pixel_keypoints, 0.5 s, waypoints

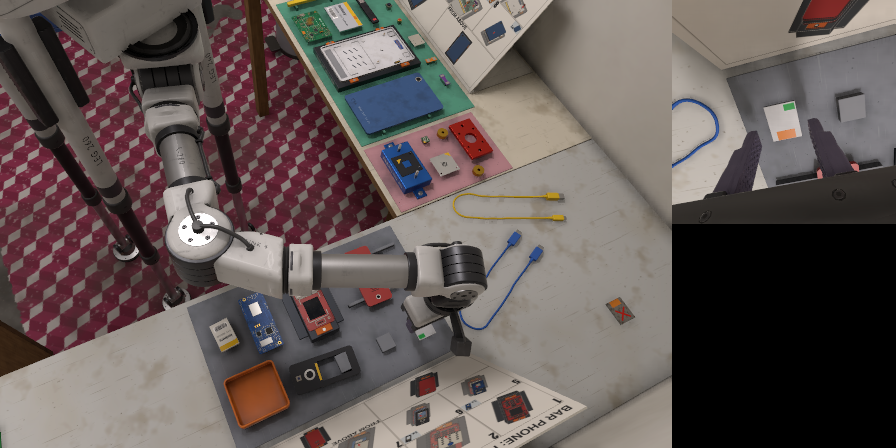R 162 171 908, -6 46 88, -91 34 -24, 49. Camera 910, 6 -47 -88

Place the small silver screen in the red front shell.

R601615531599637526571657529
